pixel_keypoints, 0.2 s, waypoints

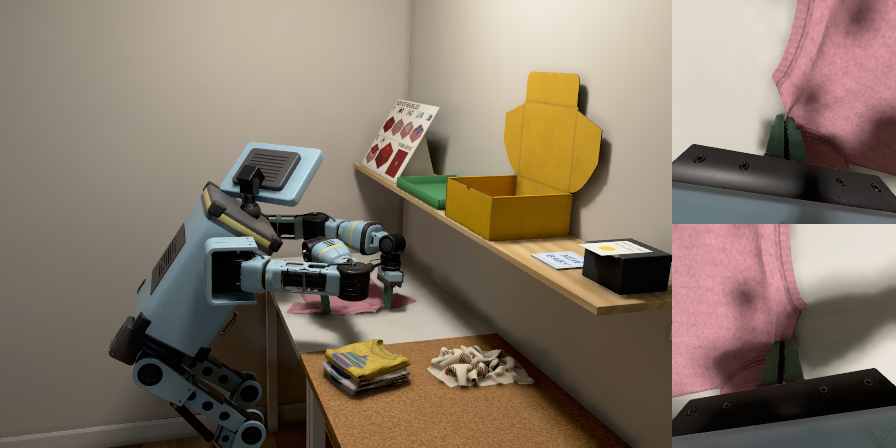R -30 280 2138, 17 96 22, 29 17 -94, 4. L 173 271 2183, -7 98 17, -29 -18 94, 3. Base. Camera 1636, 1 -97 -25

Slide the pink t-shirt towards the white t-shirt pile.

R483574500489623502492627497 L553567500550617497551619502 B500488500
